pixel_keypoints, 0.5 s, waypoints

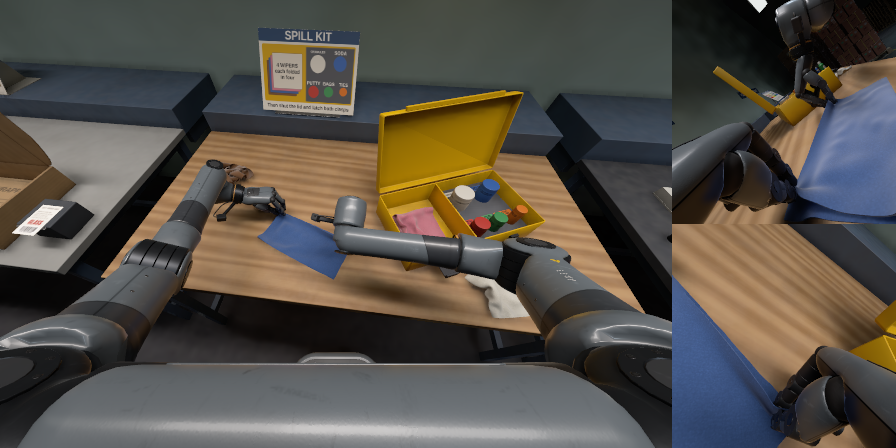R 32 56 737, -7 77 64, 26 -60 76, 0, tips 16 38 124, 24 49 125, 6 47 124, -14 43 56. L -197 -43 800, 47 46 76, -87 36 33, 0, tips 16 -42 124, 24 -53 126, 6 -48 125, -14 -43 56. Base. Head 0 55. Camera 660, 0 -57 -82

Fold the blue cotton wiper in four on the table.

R514479500508530488510517512t501487500i502519500m500521499r500500509 L418451497439482502448476493t500517499i501483500m500480499r500501507 B500500500
